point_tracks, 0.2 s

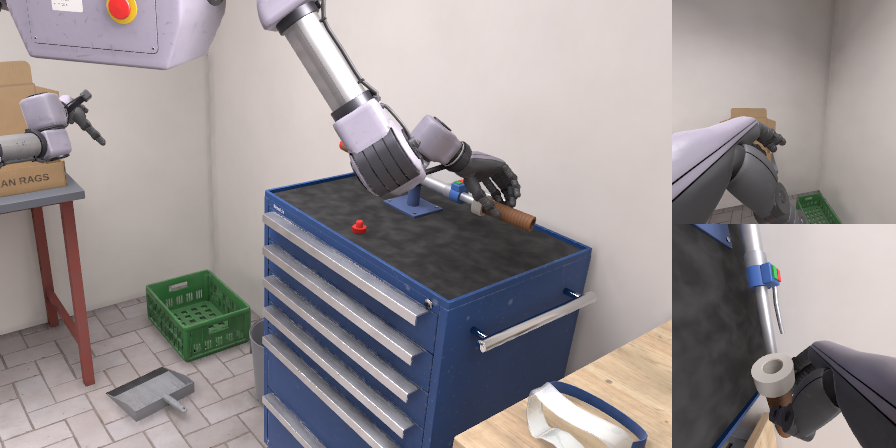R 343 -30 1388, 50 86 -6, 62 -31 72, 24, tips 15 29 124, 22 69 126, 5 69 126, -12 58 121, -31 61 109. L -575 -229 1551, 33 37 87, 59 64 -49, 96, tips 15 12 123, 26 -105 124, 5 -106 125, -16 -106 122, -40 -102 103. Base. Camera 638, 5 -91 -40
0: (469.3, 159.5, 1.396)
1: (493.9, 211.7, 1.372)
2: (503.3, 205.6, 1.404)
3: (0.015, 0.029, 0.124)
4: (0.022, 0.069, 0.126)
5: (0.005, 0.069, 0.126)
6: (-0.012, 0.058, 0.121)
7: (-0.031, 0.061, 0.109)
10: (53.8, 97.9, 1.446)
11: (99.7, 139.6, 1.522)
12: (79.5, 111.4, 1.579)
13: (0.015, 0.012, 0.123)
14: (0.026, -0.105, 0.124)
15: (0.005, -0.106, 0.125)
16: (-0.016, -0.106, 0.122)
17: (-0.040, -0.102, 0.103)
base: (0.000, 0.000, 0.000)

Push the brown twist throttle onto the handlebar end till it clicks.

0: (492.1, 169.1, 1.413)
1: (515.2, 220.4, 1.383)
2: (523.3, 217.0, 1.401)
3: (0.022, 0.072, 0.101)
4: (0.019, 0.038, 0.113)
5: (0.005, 0.051, 0.119)
6: (-0.012, 0.056, 0.120)
10: (53.8, 97.8, 1.446)
11: (99.6, 139.5, 1.522)
12: (79.5, 111.4, 1.579)
